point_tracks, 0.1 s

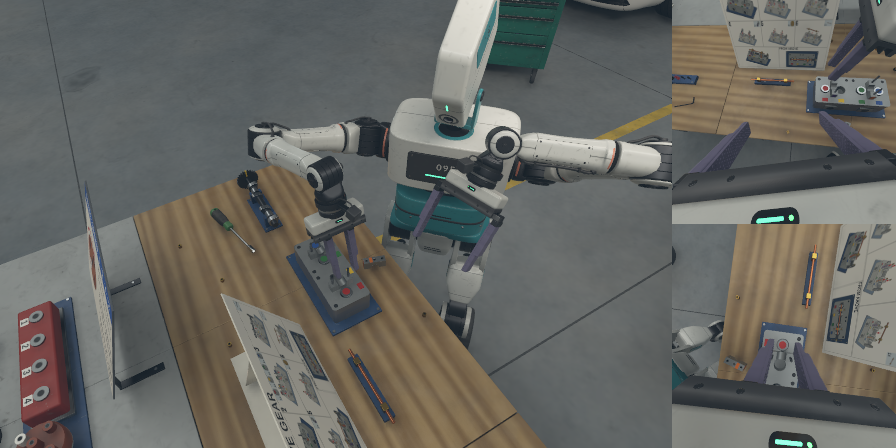R 23 106 1052, 18 81 55, -88 38 -28, 37. L 238 54 978, -39 85 36, -66 -53 53, 128. Base. Camera 1025, -5 -68 -73
0: (335.8, 226.6, 0.985)
1: (354.8, 262.1, 1.060)
2: (334.2, 271.9, 1.044)
10: (467.7, 200.7, 0.934)
11: (416.0, 229.4, 1.017)
12: (468.3, 266.3, 0.938)
base: (0.000, 0.000, 0.000)

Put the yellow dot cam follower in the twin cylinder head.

0: (335.7, 226.8, 0.985)
1: (354.7, 262.2, 1.060)
2: (334.1, 271.9, 1.044)
10: (467.6, 200.7, 0.934)
11: (415.9, 229.4, 1.017)
12: (468.3, 266.3, 0.938)
base: (0.000, 0.000, -0.022)
